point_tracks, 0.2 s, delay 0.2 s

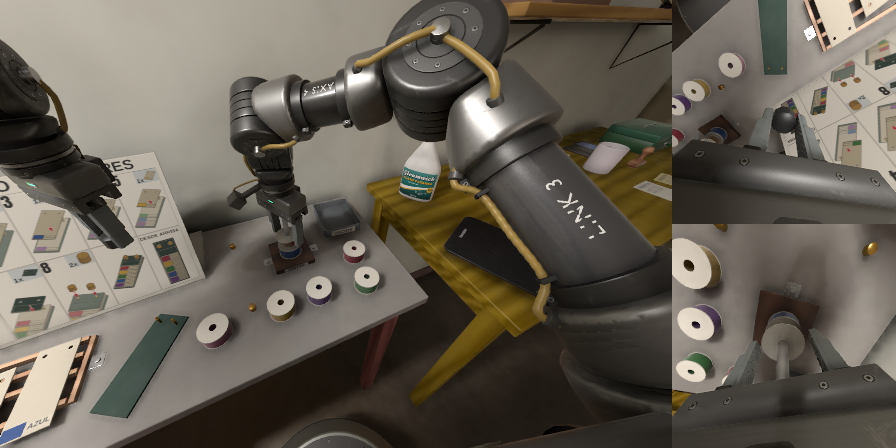R -116 22 533, 0 75 66, -78 -41 47, 67. L -349 19 351, 0 75 66, -94 -22 25, 30. Base. Camera 446, 0 -75 -66
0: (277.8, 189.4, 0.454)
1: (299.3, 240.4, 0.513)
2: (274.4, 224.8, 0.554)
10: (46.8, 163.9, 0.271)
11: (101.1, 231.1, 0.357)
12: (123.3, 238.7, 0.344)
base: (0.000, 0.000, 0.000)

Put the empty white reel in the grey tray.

0: (277.6, 189.6, 0.454)
1: (296.5, 239.0, 0.517)
2: (276.6, 226.5, 0.549)
10: (46.5, 164.0, 0.271)
11: (102.6, 231.7, 0.356)
12: (121.4, 238.2, 0.345)
